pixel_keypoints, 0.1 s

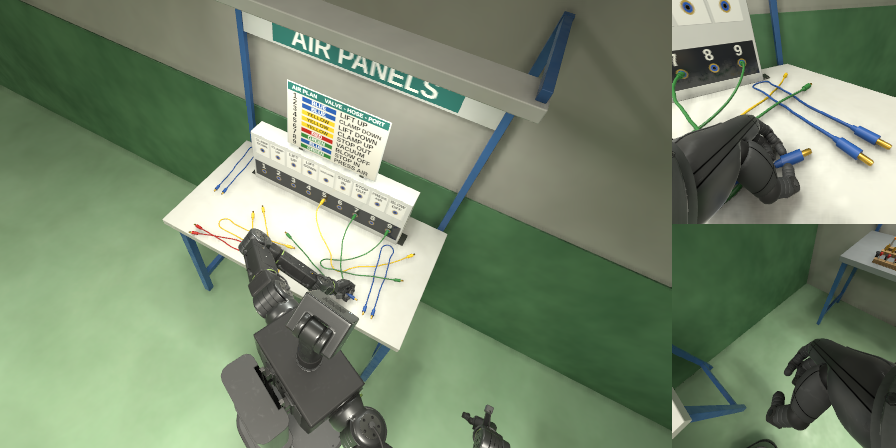R 402 573 1074, -37 -2 93, 85 40 34, 14, tips 14 21 90, 14 58 92, 5 37 62, -8 34 56, -18 33 50. L 63 309 1527, 38 75 54, -55 65 -52, 5, tips 15 -26 91, 15 -50 92, 5 -37 62, -8 -34 55, -18 -33 50. Base. Camera 2212, 10 -58 -81

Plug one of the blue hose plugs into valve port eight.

R664817500629782502635784499i500500500m500500500l500500499 L503578501513609503514605498t500496498i501506497m500500499r500500501l500500500 B500500500
